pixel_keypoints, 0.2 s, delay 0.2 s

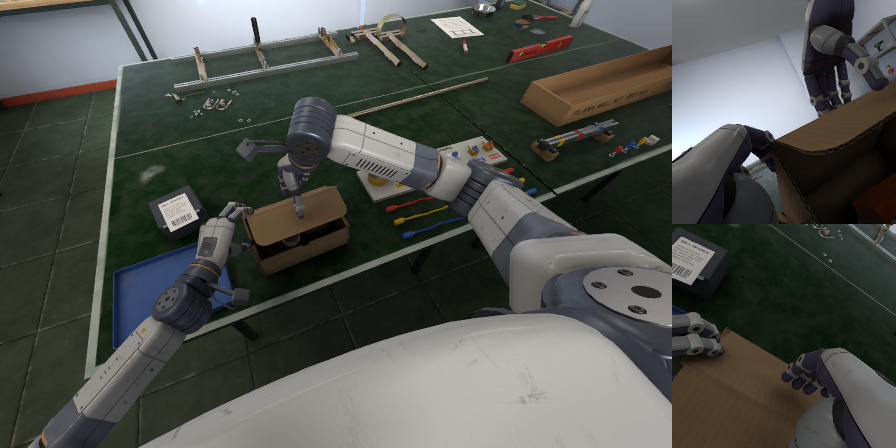R -97 -53 610, -2 78 63, -40 -58 71, 83, tips 15 -3 124, 21 95 125, 4 95 125, -12 96 121, -28 97 106. L -208 8 631, 25 -20 95, 3 98 20, 61, tips 15 -8 125, 23 -84 125, 6 -85 125, -10 -40 66, -21 -39 59. Base. Camera 1425, 0 -57 -82

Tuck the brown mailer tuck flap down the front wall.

R457410504466495535453460503t500510500i500492500m500493500r500492500l500492503 L377523500413526499410481501t500497500i500504500m500502500r500500500l500500499
